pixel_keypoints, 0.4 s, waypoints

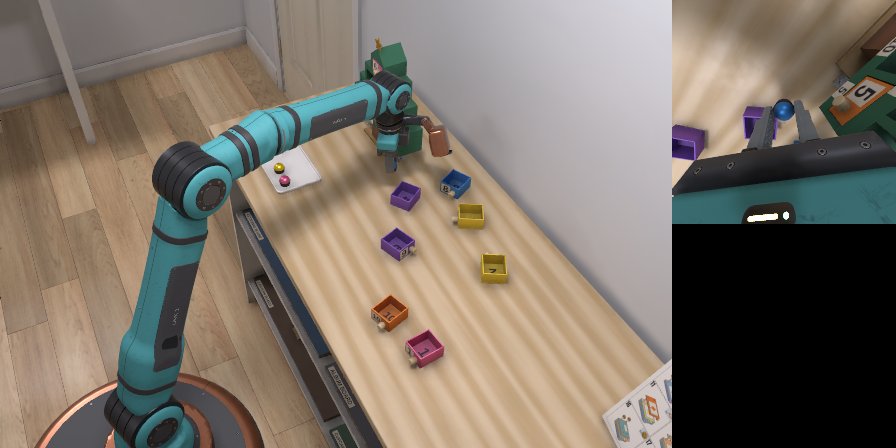R 139 -153 1892, 8 67 74, 21 -74 64, 28. Base. Camera 1322, -3 -70 -71

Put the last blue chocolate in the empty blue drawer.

R611360495603423496611410492 B500500500
